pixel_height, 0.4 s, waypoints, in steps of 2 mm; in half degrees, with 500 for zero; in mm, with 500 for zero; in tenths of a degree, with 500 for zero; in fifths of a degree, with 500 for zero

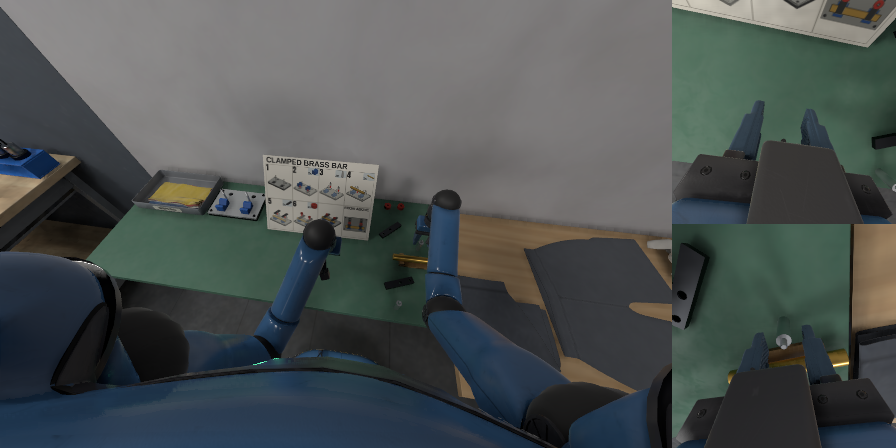R 324 723 436, 0 100 0, 98 0 -20, 42. L -28 657 363, 5 94 34, 99 0 -14, 46. Base. Head 9 54. Camera 1621, 0 81 58, 100 0 0

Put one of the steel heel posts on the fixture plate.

R419243439500500500500 L327249482 B500500500
